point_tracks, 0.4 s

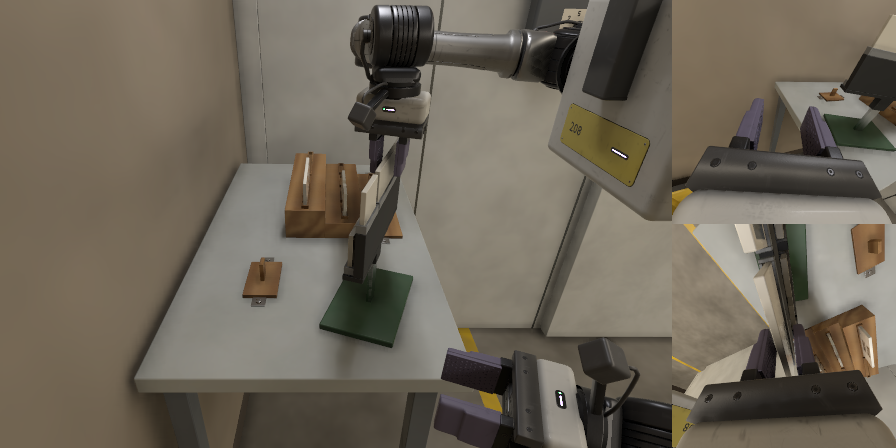R 78 -91 613, -2 86 51, -95 -18 27, 24. L 112 158 392, -94 -19 27, 33 -47 82, 48. Base. Camera 474, 2 -87 -50
0: (394.6, 78.7, 0.552)
1: (401.8, 164.2, 0.607)
2: (372.7, 160.1, 0.619)
10: (591.9, 430.3, 0.359)
11: (455.5, 362.3, 0.419)
12: (448.5, 418.9, 0.364)
base: (0.000, 0.000, 0.000)

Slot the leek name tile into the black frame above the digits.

0: (393.4, 35.2, 0.531)
1: (401.0, 127.9, 0.585)
2: (370.9, 124.4, 0.597)
10: (591.8, 430.4, 0.359)
11: (455.4, 362.3, 0.419)
12: (448.4, 418.8, 0.364)
